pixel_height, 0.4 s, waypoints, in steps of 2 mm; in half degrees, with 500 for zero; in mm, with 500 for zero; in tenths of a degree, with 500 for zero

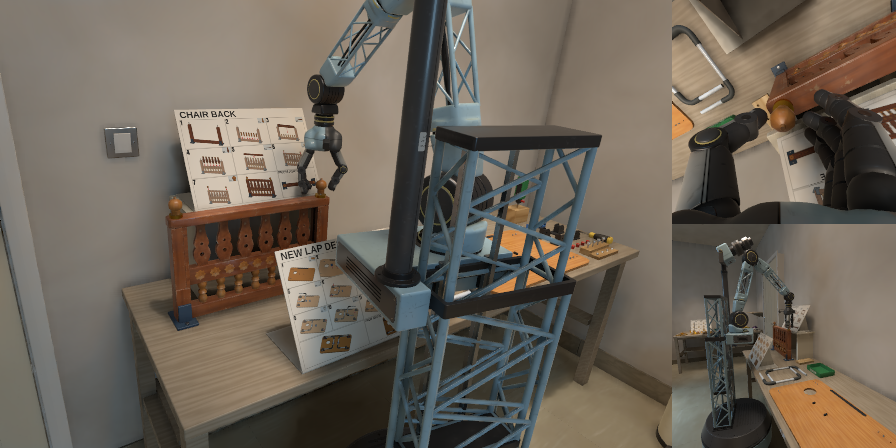R -24 377 1339, 0 100 -2, -100 0 -6, 48, tips 0 -35 176, 30 49 185, 0 37 179, -30 44 184. Base. Camera 1469, 2 35 93, 100 -6 0

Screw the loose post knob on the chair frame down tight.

R320182547500446501501t500500500i500494498m500499501r500495499 B500500500
